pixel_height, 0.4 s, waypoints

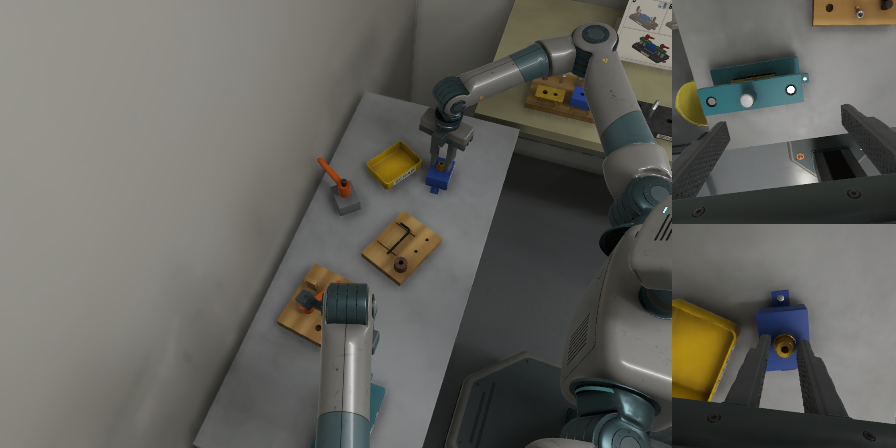R 202 1304 963, 0 100 0, 81 0 -59, 31. L -34 1087 351, 0 100 0, 37 0 93, 128. Camera 1370, -5 86 51, 100 6 0

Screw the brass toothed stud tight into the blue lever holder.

R440162066500379500500 L354360282500500500500
